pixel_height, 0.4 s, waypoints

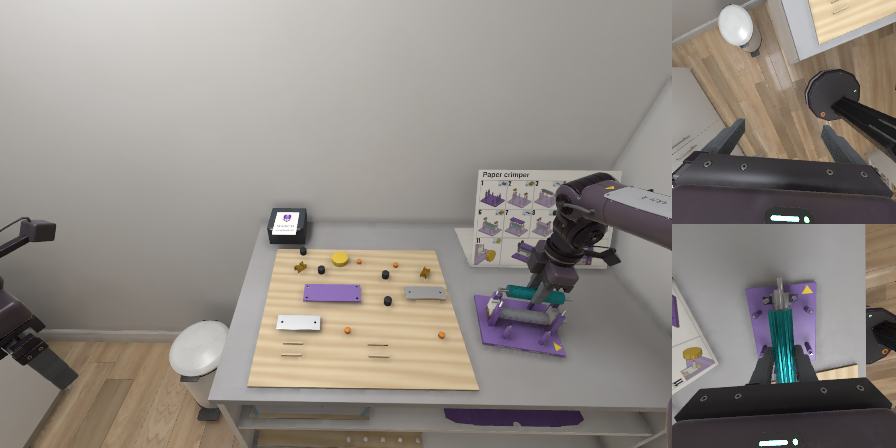R 472 605 470, -1 100 0, -18 0 -98, 29. L -385 390 203, 0 100 0, 89 0 -45, 110. Base. Camera 741, 0 64 77, 100 0 0

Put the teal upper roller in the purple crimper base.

R530298112500500500492 L035355351 B500500500
